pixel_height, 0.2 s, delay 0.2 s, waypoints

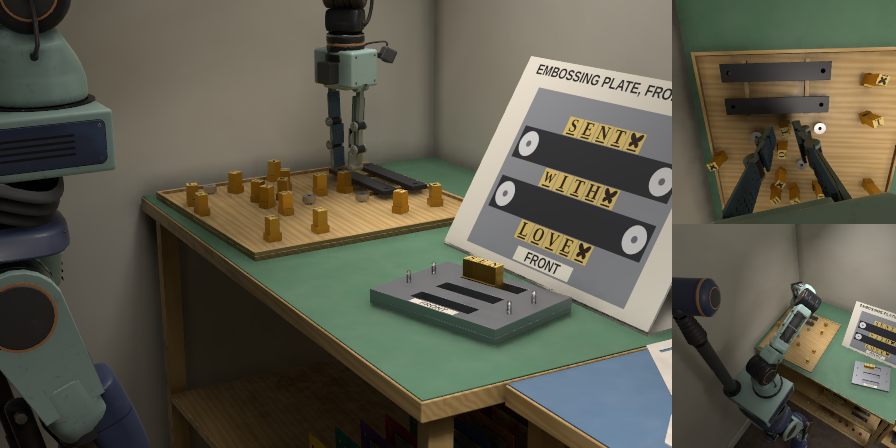R 11 428 1861, -1 100 -1, 68 0 -74, 32. Base. Camera 498, 0 28 96, 100 2 0

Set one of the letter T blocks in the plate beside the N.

R345165054500501500500 B500500500
